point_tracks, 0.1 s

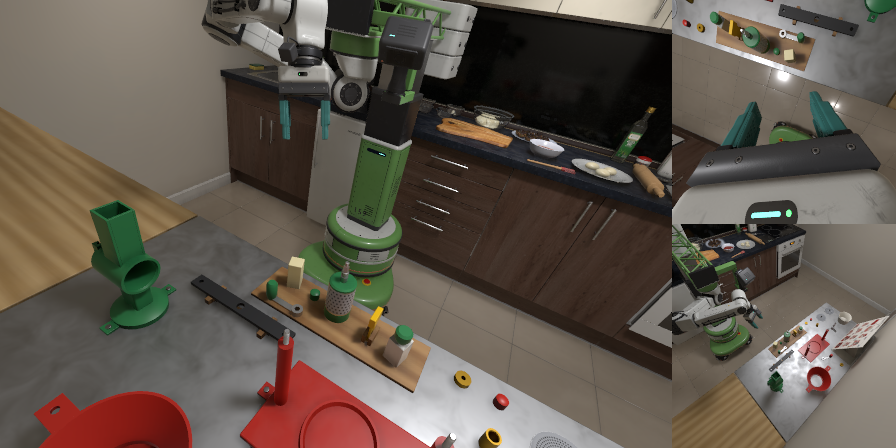R -62 -186 658, -1 96 26, -100 -2 4, 69. Base. Camera 547, 14 -82 -56
0: (303.5, 68.6, 0.626)
1: (326.3, 132.6, 0.656)
2: (283.1, 132.3, 0.660)
base: (0.000, 0.000, 0.000)

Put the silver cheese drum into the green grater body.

0: (313.0, 99.9, 0.636)
1: (332.0, 162.5, 0.651)
2: (289.1, 160.3, 0.660)
